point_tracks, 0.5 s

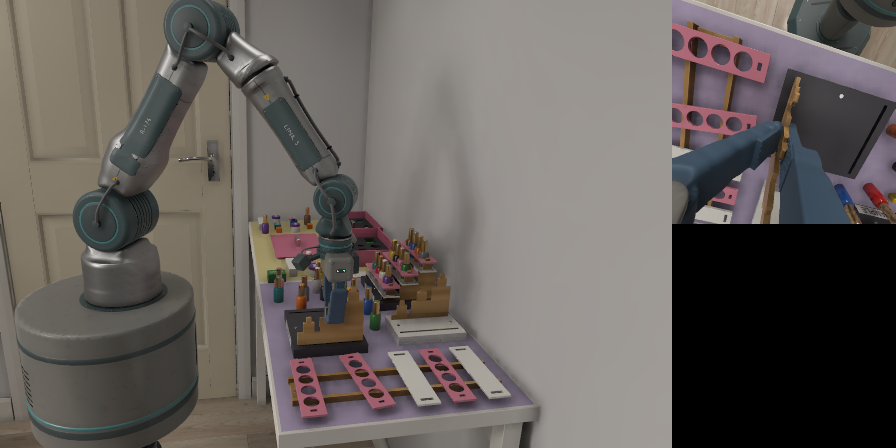R -6 188 994, -3 96 27, -20 -27 94, 4. Base. Camera 1305, 3 -96 -28
0: (333.6, 260.9, 0.961)
1: (333.3, 320.9, 0.982)
2: (331.0, 315.5, 1.005)
base: (0.000, 0.000, 0.000)

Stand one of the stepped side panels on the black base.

0: (333.4, 268.9, 0.966)
1: (332.9, 328.0, 0.989)
2: (330.9, 323.3, 1.008)
